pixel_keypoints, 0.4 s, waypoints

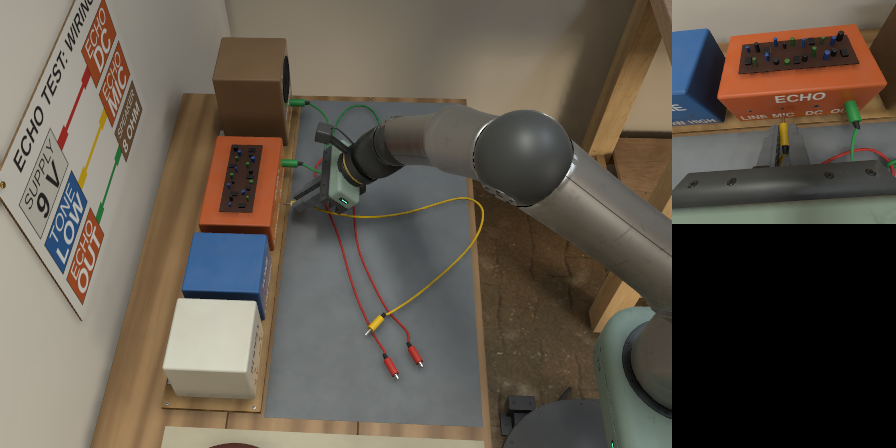R -60 -41 1218, -71 39 59, 5 -81 59, 10. Camera 1013, -3 -59 -81

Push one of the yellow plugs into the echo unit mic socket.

R504418501454470503455456498
